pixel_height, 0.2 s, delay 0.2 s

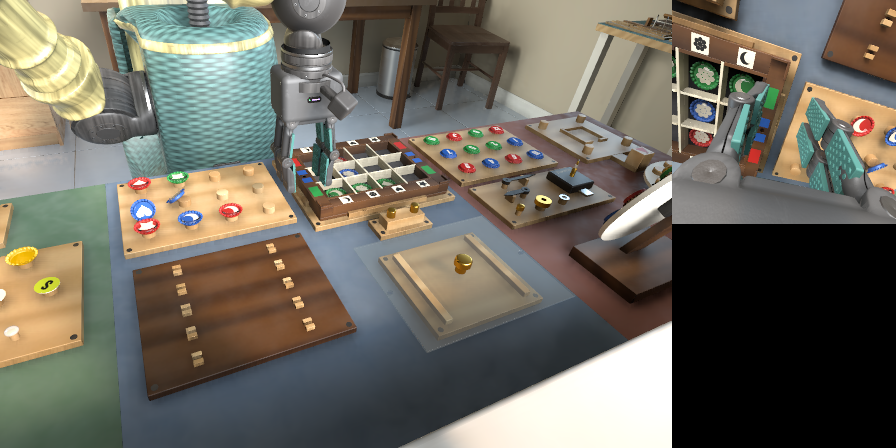R -24 321 539, 0 100 0, -91 0 -42, 43. Camera 381, 4 61 79, 100 -7 0

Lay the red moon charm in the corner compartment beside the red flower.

R243179060500500501499
